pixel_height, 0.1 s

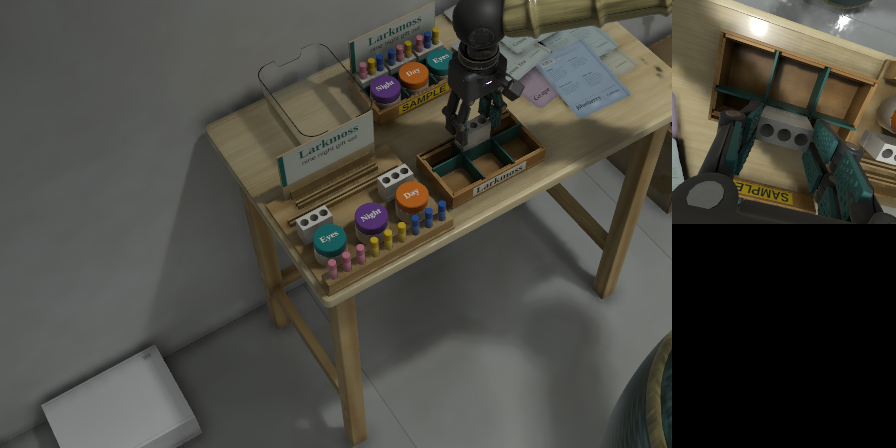R 154 1236 1083, 0 100 0, -86 0 -51, 55. Camera 1324, -5 81 58, 100 6 0

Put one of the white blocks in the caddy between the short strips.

R472123082500500500490
